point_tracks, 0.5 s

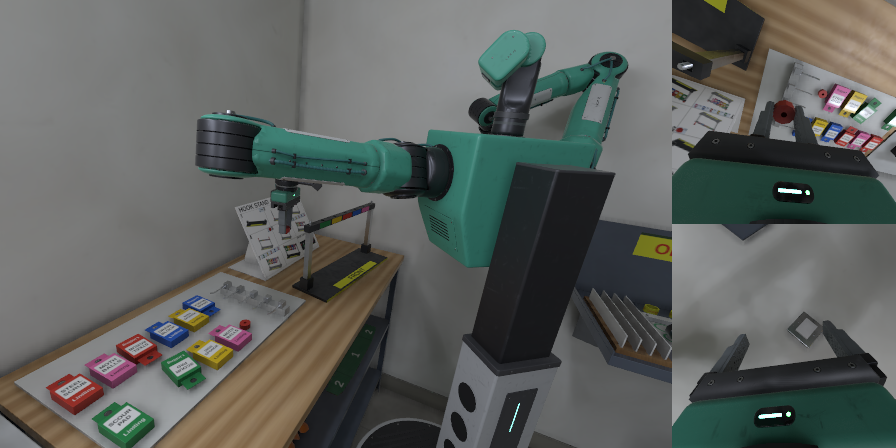R 605 -263 1139, 64 46 62, -73 62 29, 110. L -156 12 967, -9 95 31, -26 28 -92, 29. Base. Camera 608, 9 -95 -31
0: (491.4, 128.8, 1.065)
1: (518.5, 137.7, 1.120)
2: (486.6, 162.3, 1.158)
10: (285.7, 188.5, 0.930)
11: (280.7, 229.2, 0.945)
12: (287.3, 224.5, 0.990)
base: (0.000, 0.000, 0.000)

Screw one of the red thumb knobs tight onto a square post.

0: (491.3, 128.9, 1.065)
1: (518.5, 137.8, 1.120)
2: (486.6, 162.4, 1.158)
10: (308.3, 172.6, 1.013)
11: (304.4, 209.0, 1.042)
12: (307.9, 207.9, 1.058)
base: (0.000, 0.000, 0.001)
